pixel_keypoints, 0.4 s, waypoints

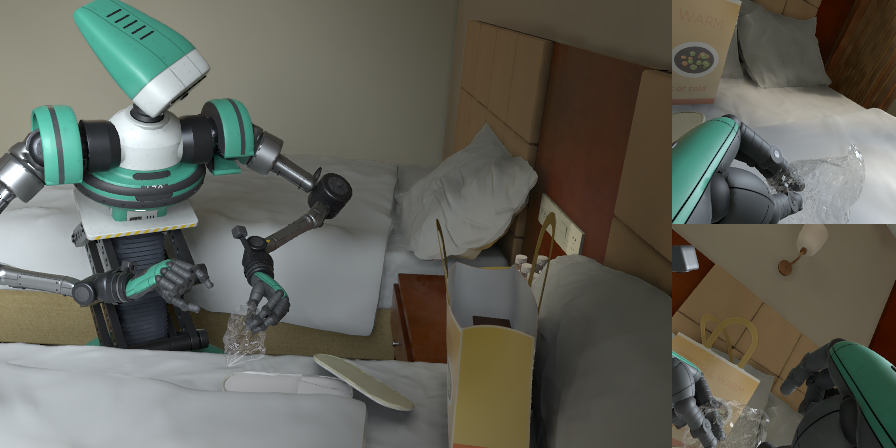R -266 140 1322, 86 50 5, 48 -78 -40, 30, tips 15 16 125, 15 78 125, 6 44 74, -10 40 66, -21 39 59. L -164 203 1354, -35 72 -60, -89 -6 45, 0, tips 15 -38 125, 24 -50 126, 9 -51 127, -10 -43 56, -22 -42 51. Camera 819, 5 -94 -34

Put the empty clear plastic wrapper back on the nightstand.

R292559496340619498350588496t500500500i500501500m500500500r500500499l499500500 Lt502478491i497508496m497513493r500500500l500500500
